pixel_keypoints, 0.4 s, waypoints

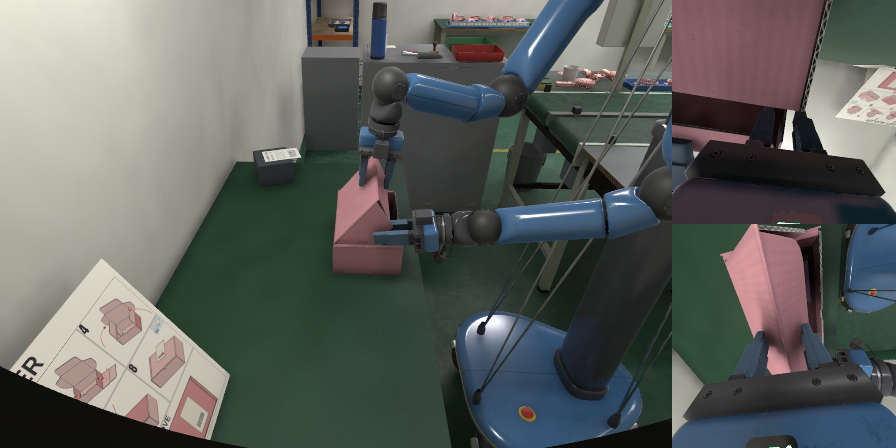R 90 -101 995, -10 82 56, 99 11 1, 48. L 95 20 925, -99 6 14, -9 54 -84, 28. Base. Camera 648, -1 -83 -56

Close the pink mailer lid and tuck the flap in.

R544363501524433501549437501 L619509487563523488562504488 B500499500
